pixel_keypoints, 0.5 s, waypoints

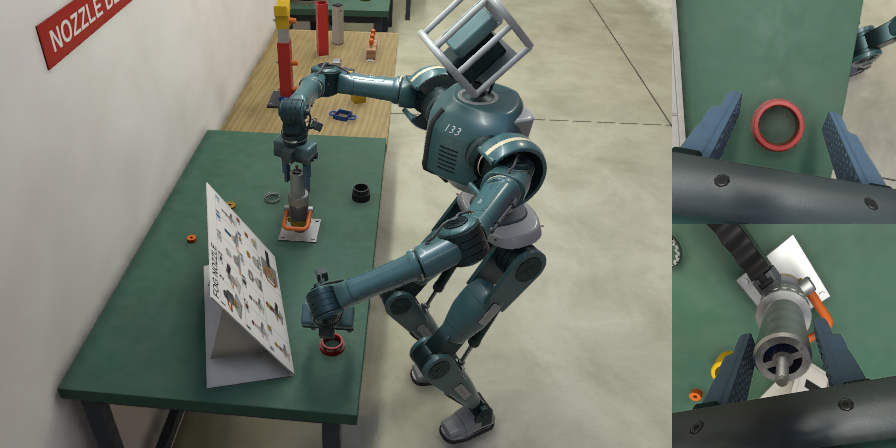R -106 -120 1745, 1 80 60, 87 29 -39, 50. L -11 232 1455, 6 36 93, 99 5 -9, 71. Base. Camera 1114, -1 -80 -59

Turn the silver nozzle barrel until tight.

R458376500458431495463434506 L490632500 B500501500
